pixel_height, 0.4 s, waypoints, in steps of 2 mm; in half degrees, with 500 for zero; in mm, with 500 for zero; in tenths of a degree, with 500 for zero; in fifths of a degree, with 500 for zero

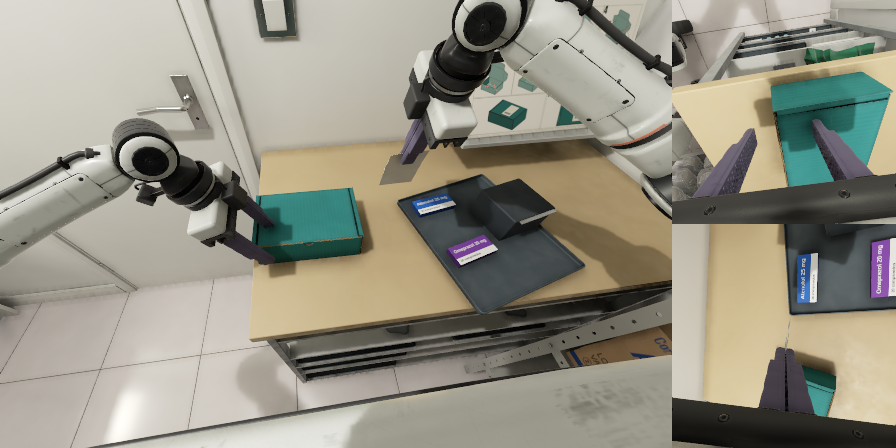R 138 305 403, -5 94 34, 14 34 -93, 0. L -141 429 293, 35 93 12, -14 -7 99, 76. Base. Head -8 52. Camera 1352, 0 79 62, 100 0 0

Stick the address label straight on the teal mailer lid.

R348162518512504503499 L266240461499500500501 E499500
